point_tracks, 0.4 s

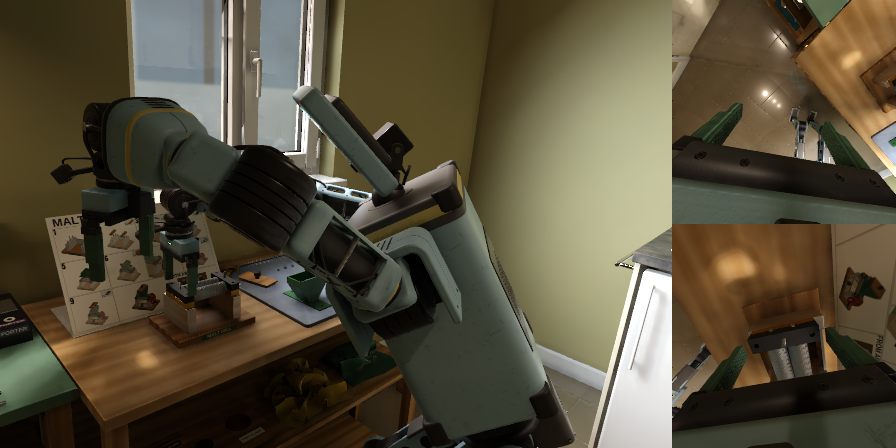R -385 144 1189, -7 96 27, -69 -24 68, 110. L -337 57 764, -7 96 28, 23 -25 94, 110. Base. Camera 627, 7 -96 -28
0: (178.2, 235.2, 1.156)
1: (192.1, 290.4, 1.145)
2: (167.2, 273.2, 1.233)
10: (118.5, 184.8, 0.731)
11: (147.0, 246.7, 0.826)
12: (94.0, 273.4, 0.703)
base: (0.000, 0.000, 0.000)

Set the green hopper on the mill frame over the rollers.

0: (202.1, 218.4, 1.180)
1: (215.2, 271.7, 1.173)
2: (190.3, 257.3, 1.253)
10: (118.7, 184.8, 0.731)
11: (147.1, 246.6, 0.826)
12: (94.2, 273.3, 0.703)
